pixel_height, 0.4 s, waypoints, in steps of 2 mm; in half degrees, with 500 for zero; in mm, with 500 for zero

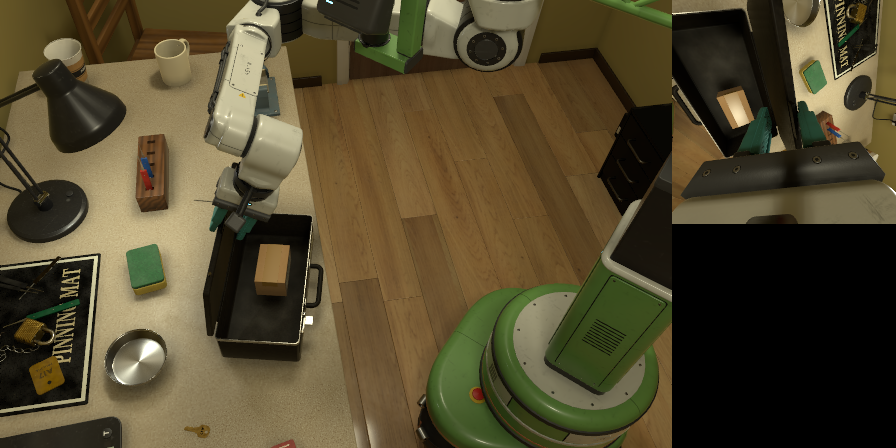R -185 857 652, -42 90 3, -90 -43 5, 38. Camera 1876, 0 79 61, 100 0 0

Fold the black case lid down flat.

R269235498501500520500
